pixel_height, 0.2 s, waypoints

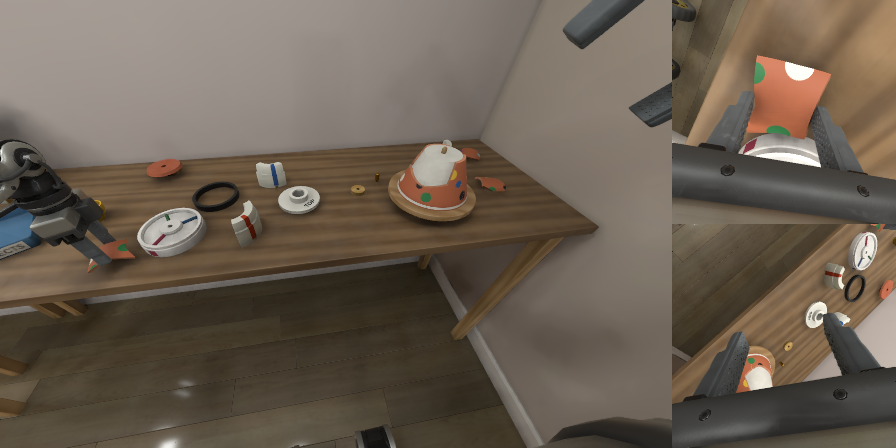R 181 28 169, -48 85 23, -85 -51 11, 71. L -503 390 325, 7 100 -3, -48 6 87, 55. Base. Head -10 44. Camera 432, 0 69 72, 100 0 0

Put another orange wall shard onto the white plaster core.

R634063404500500501500 L090234085500500500496 B500500500 E500500
